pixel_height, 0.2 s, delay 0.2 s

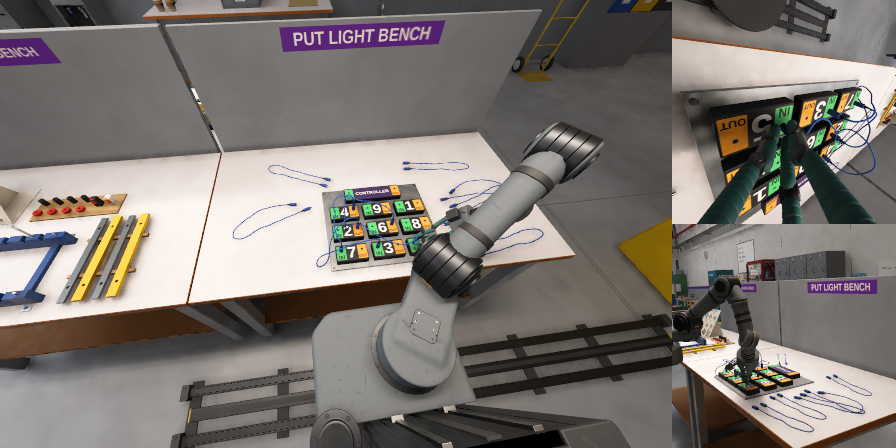R 302 736 446, -61 78 10, -50 -29 -81, 16. Base. Head -8 55. Camera 785, 0 82 57, 100 0 0

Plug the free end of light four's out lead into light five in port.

R418240045499499498512 B500500500 E499500
